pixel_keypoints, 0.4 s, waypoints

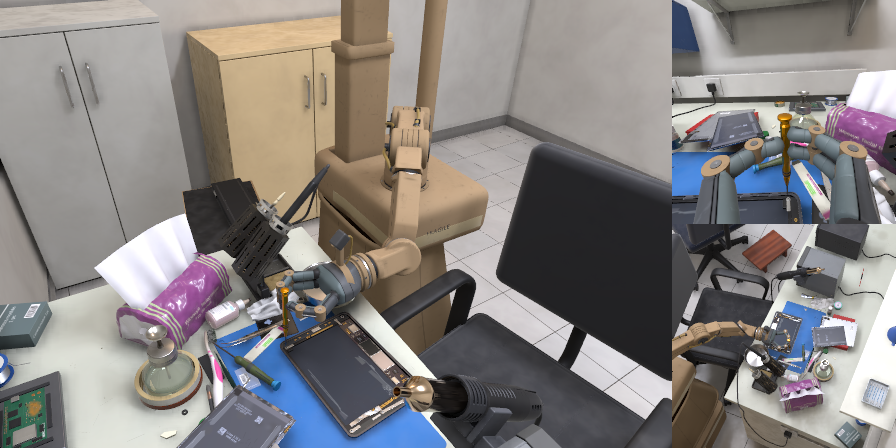R -77 120 699, -82 30 -48, -57 -46 69, 2, tips 0 -7 107, 10 9 110, -10 9 110. Camera 1337, 0 -83 -55

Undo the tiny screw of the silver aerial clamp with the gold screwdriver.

R520587486451626505446615503t500515483i500488494m500489494
